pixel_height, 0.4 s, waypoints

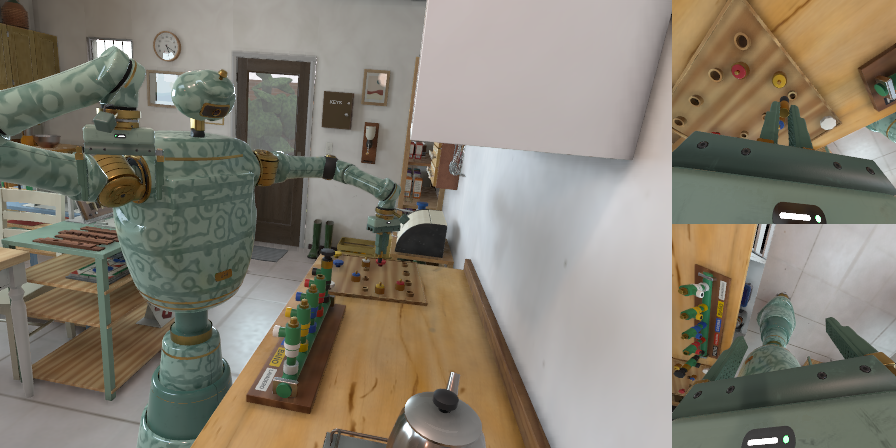R -382 177 759, 0 100 0, -90 0 -43, 110. L 195 450 1374, 0 100 0, -87 0 -49, 13. Base. Camera 619, 2 26 97, 100 -8 0

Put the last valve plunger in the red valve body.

R122192442 L365251202500497500487 B500500500
